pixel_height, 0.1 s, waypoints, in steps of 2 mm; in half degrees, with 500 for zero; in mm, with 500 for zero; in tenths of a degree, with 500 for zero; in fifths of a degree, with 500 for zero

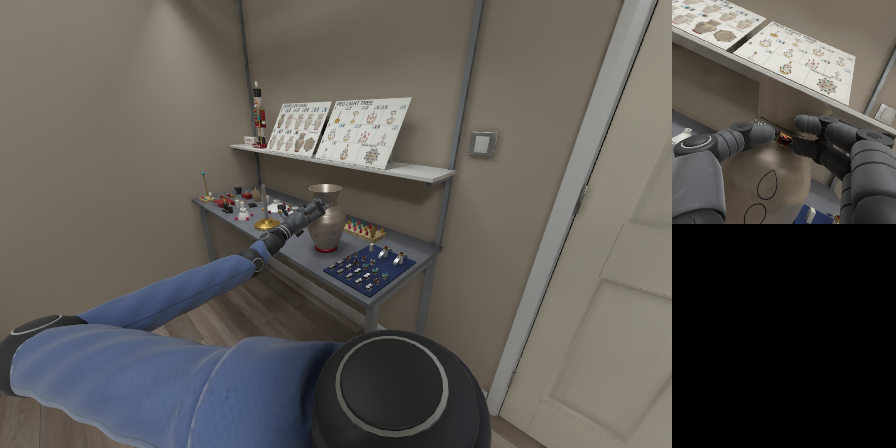R -77 317 965, 54 -28 80, 70 -38 -61, 20, tips 0 -22 158, 15 21 160, -15 21 160. Base. Head -72 22. Camera 1285, 0 38 92, 100 0 0

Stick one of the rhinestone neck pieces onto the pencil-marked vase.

R316202485501502500501t500499501i500499499m500500500 B500500500 E505501
